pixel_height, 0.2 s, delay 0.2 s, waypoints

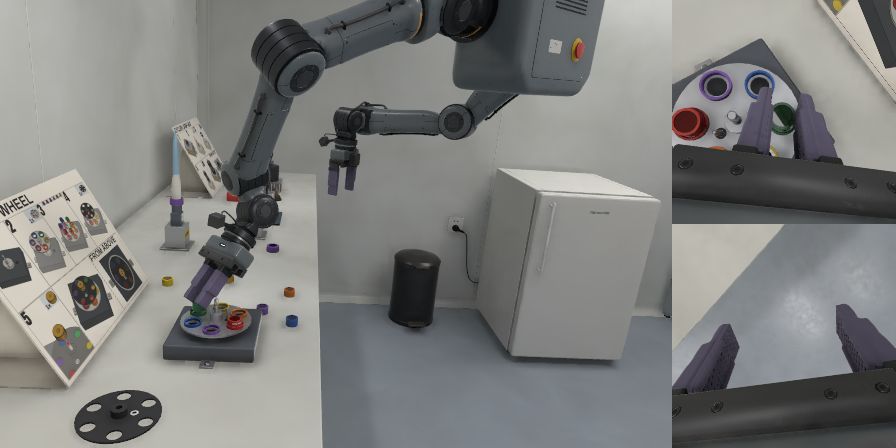R 40 349 1542, -3 100 -1, 50 2 87, 94. L -235 436 901, -45 71 -54, -77 0 64, 24. Base. Camera 513, 2 29 96, 100 -7 0

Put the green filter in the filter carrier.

R340187165 L196299071500501500476 B500500500
